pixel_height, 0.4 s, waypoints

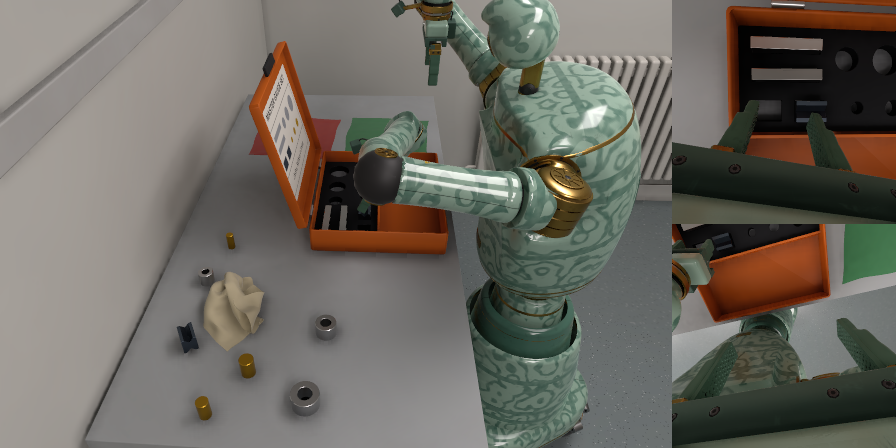R 211 495 1193, 0 100 0, 8 0 100, 110. L 54 751 1031, -39 91 9, 28 3 96, 54. Base. Camera 861, -2 62 78, 100 2 0

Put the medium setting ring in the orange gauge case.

R430069367500500500500 L356217130489550481504
